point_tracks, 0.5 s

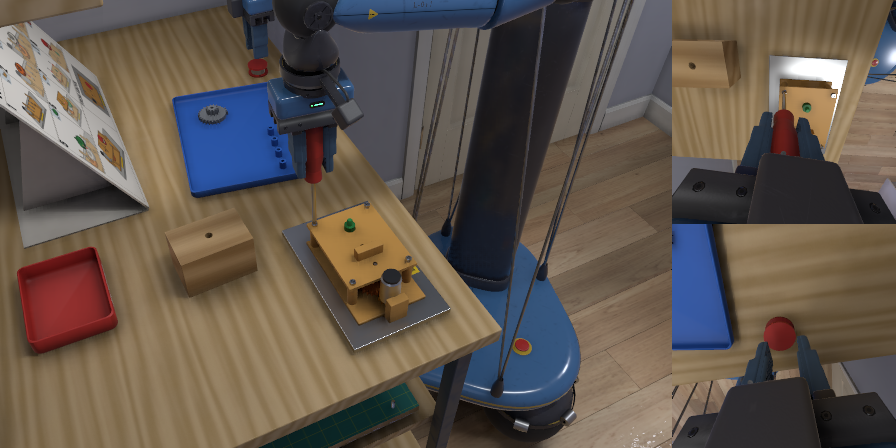R -157 -352 1277, 0 70 72, -45 -64 62, 30. L -30 -81 842, 0 70 71, 94 -23 23, 27. Base. Camera 723, 0 -70 -72
0: (250.4, -12.1, 1.191)
1: (260.6, 51.8, 1.262)
2: (251.3, 40.0, 1.293)
10: (309.3, 82.8, 0.756)
11: (328.7, 157.4, 0.847)
12: (294.7, 165.0, 0.837)
base: (0.000, 0.000, 0.000)

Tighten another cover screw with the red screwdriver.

0: (250.1, -12.0, 1.191)
1: (260.4, 51.9, 1.262)
2: (251.1, 40.1, 1.293)
10: (309.0, 84.5, 0.758)
11: (316.9, 166.2, 0.839)
12: (306.3, 159.0, 0.849)
